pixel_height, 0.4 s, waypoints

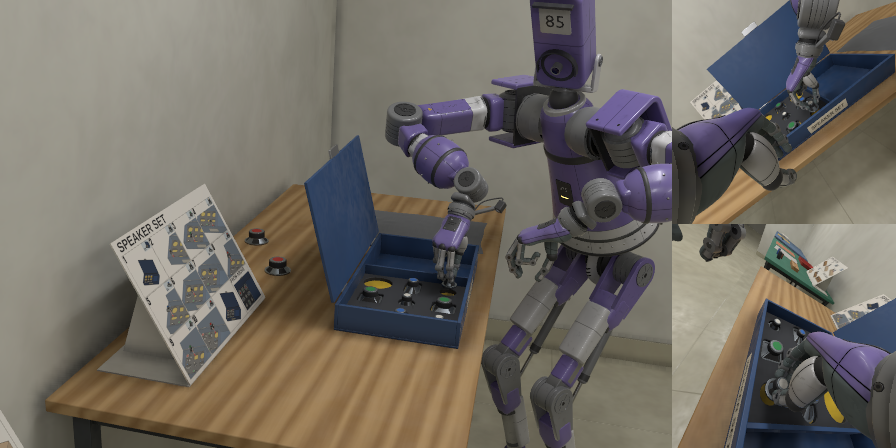R 299 701 1718, 0 100 0, -56 0 -83, 16, tips 16 31 124, 25 62 125, 6 61 125, -10 42 56. L 440 624 1558, -8 100 3, 94 9 -34, 26, tips 15 -26 124, 24 -67 126, 6 -67 125, -10 -40 66. Base. Camera 771, 1 32 95, 100 -4 0

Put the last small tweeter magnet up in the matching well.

R449277062500500500486t501518494i498491497m500490496r500500501 L528272147499499500500t499500500i500500500m500500500r500500500 B500500500
